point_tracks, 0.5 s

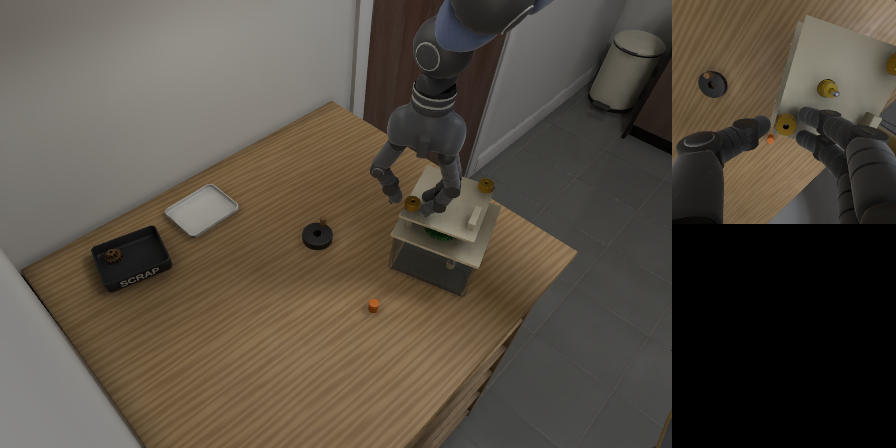R 126 -46 822, -4 67 74, 97 20 -13, 30, tips 0 -27 177, 15 25 178, -15 26 178. Base. Camera 754, 3 -67 -74
0: (423.8, 136.8, 0.733)
1: (396.4, 192.0, 0.825)
2: (426.8, 197.8, 0.819)
3: (0.000, -0.027, 0.177)
4: (0.015, 0.025, 0.178)
5: (-0.015, 0.026, 0.178)
base: (0.000, 0.000, 0.000)

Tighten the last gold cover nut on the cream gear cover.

0: (423.9, 138.3, 0.730)
1: (401.1, 203.7, 0.808)
2: (421.6, 189.5, 0.832)
